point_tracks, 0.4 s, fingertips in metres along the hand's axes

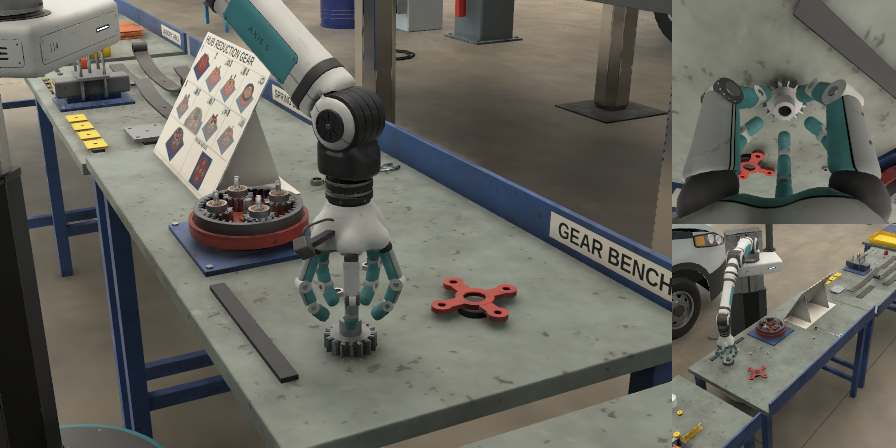R 18 107 1150, 1 93 37, -3 -37 93, 57, tips 0 -37 146, 34 -11 146, 21 29 146, -21 30 146, -34 -11 146. Base. Camera 584, -2 -93 -37
0: (348.4, 219.5, 1.105)
1: (350.3, 318.5, 1.114)
2: (347.7, 291.8, 1.185)
3 thumb: (0.000, -0.037, 0.146)
4 index: (0.034, -0.011, 0.146)
5 middle: (0.021, 0.029, 0.146)
6 ring: (-0.021, 0.030, 0.146)
7 little: (-0.034, -0.011, 0.146)
base: (0.000, 0.000, 0.000)

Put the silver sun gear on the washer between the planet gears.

0: (348.5, 226.2, 1.111)
1: (350.4, 323.6, 1.122)
2: (348.0, 298.9, 1.188)
3 thumb: (0.000, -0.032, 0.146)
4 index: (0.030, -0.010, 0.146)
5 middle: (0.018, 0.026, 0.146)
6 ring: (-0.019, 0.026, 0.146)
7 little: (-0.030, -0.010, 0.146)
